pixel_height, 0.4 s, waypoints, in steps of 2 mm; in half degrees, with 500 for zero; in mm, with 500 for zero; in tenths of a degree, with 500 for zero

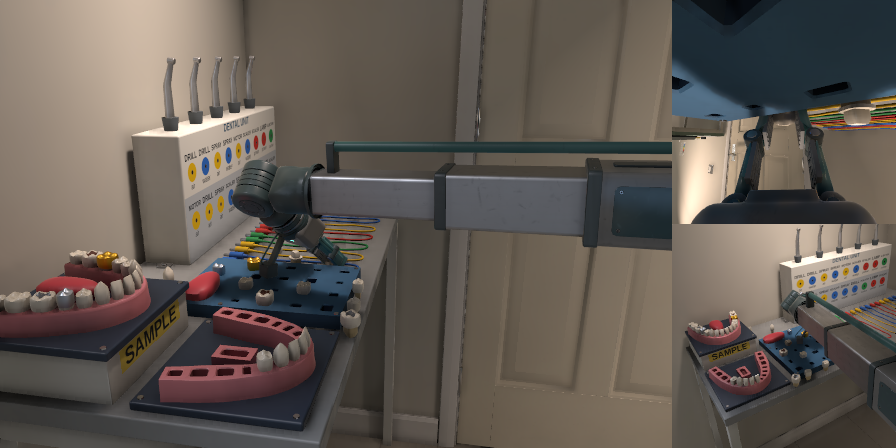R -10 367 970, 50 70 50, -72 2 69, 26. Base. Camera 1241, 0 30 96, 100 1 0

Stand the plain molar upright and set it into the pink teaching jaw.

R331242453480503521499 B500500500
